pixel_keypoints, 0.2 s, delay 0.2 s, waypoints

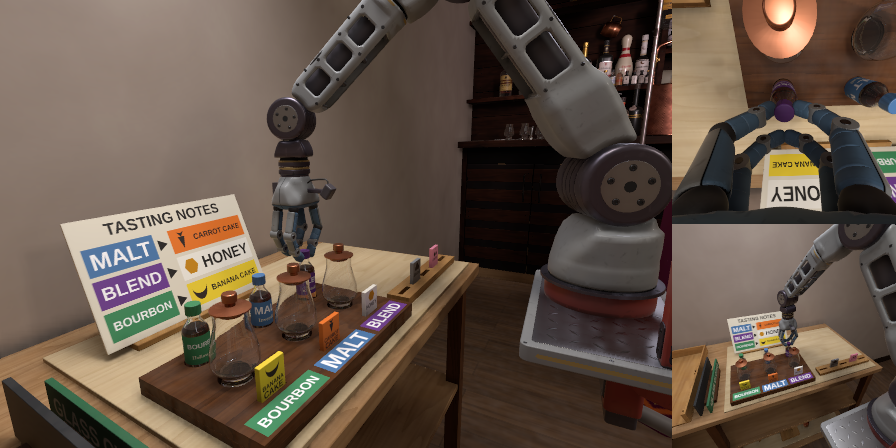R -76 53 749, 2 98 21, -54 18 -82, 16, tips 18 -15 147, 18 16 147, -18 6 143, -18 -5 144. Base. Camera 336, -3 -98 -21

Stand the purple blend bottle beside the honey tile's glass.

R459453501465540494457544509t500518492i500474488m500486492r500514492
